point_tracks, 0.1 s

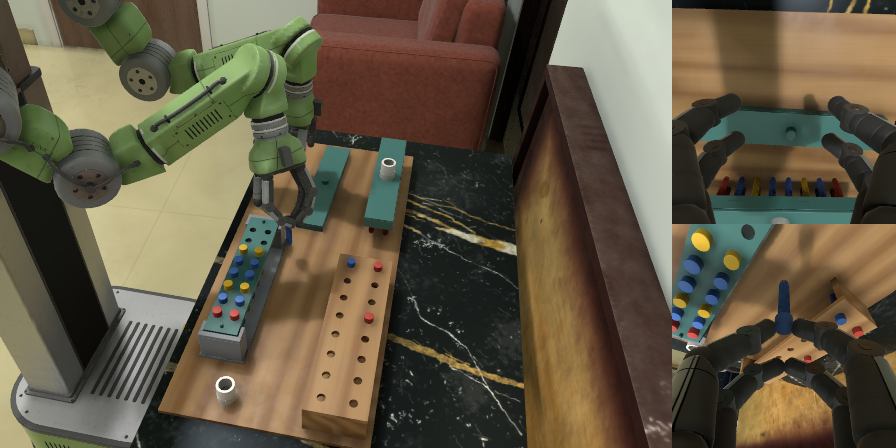R -78 -11 1046, 19 91 36, 87 -33 38, 11, tips 18 -13 146, 18 14 146, -18 7 143, -18 -7 143. L -81 -154 1288, -4 73 69, 18 -67 72, 71, tips 18 43 146, 18 -43 146, -18 -43 146, -18 43 146. Base. Camera 1597, 4 -73 -69
0: (274.8, 151.1, 1.003)
1: (282.1, 219.8, 1.040)
2: (298.0, 214.0, 1.052)
3: (0.018, -0.013, 0.146)
4: (0.018, 0.014, 0.146)
5: (-0.018, 0.007, 0.143)
6: (-0.018, -0.007, 0.143)
10: (296.9, 103.2, 1.206)
11: (301.9, 139.4, 1.321)
12: (292.3, 164.1, 1.256)
13: (0.018, 0.043, 0.146)
14: (0.018, -0.043, 0.146)
15: (-0.018, -0.043, 0.146)
16: (-0.018, 0.043, 0.146)
base: (0.000, 0.000, 0.000)

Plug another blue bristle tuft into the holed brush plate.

0: (254.3, 146.6, 1.018)
1: (264.5, 213.6, 1.057)
2: (274.7, 210.1, 1.064)
3: (0.018, -0.007, 0.143)
4: (0.018, 0.004, 0.142)
5: (-0.018, 0.005, 0.142)
6: (-0.018, -0.006, 0.143)
10: (296.8, 103.2, 1.205)
11: (301.8, 139.3, 1.321)
12: (292.3, 164.1, 1.255)
13: (0.018, 0.044, 0.146)
15: (-0.018, -0.044, 0.146)
16: (-0.018, 0.044, 0.146)
